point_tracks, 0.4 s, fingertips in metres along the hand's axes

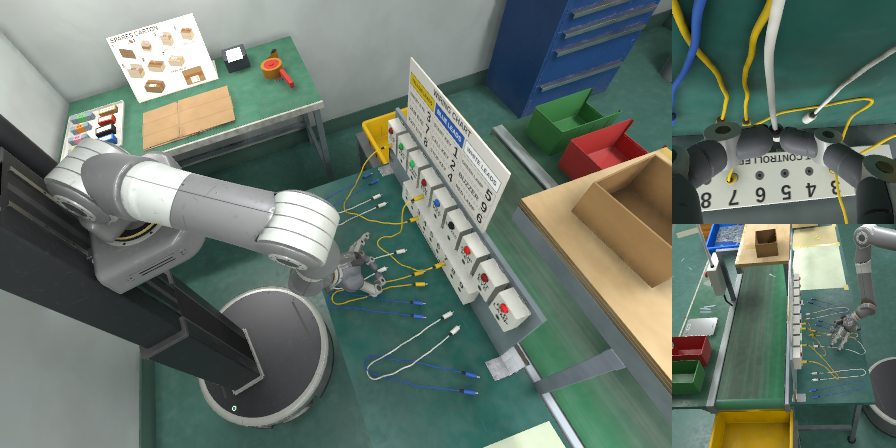R 128 142 1070, 74 2 67, -38 -81 45, 5, tips 0 -21 159, 30 114 166, 0 7 161, -30 110 168. Base. Camera 1781, -13 -54 -83
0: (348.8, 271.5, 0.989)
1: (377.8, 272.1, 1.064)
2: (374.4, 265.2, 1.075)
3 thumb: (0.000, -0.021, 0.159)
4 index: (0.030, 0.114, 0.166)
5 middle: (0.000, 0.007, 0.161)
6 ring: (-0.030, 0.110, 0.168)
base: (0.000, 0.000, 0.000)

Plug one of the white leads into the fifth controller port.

0: (352.1, 268.0, 0.987)
1: (380.8, 268.5, 1.062)
2: (378.0, 263.0, 1.072)
3 thumb: (0.000, -0.011, 0.154)
4 index: (0.030, 0.105, 0.171)
5 middle: (0.000, -0.007, 0.152)
6 ring: (-0.030, 0.100, 0.174)
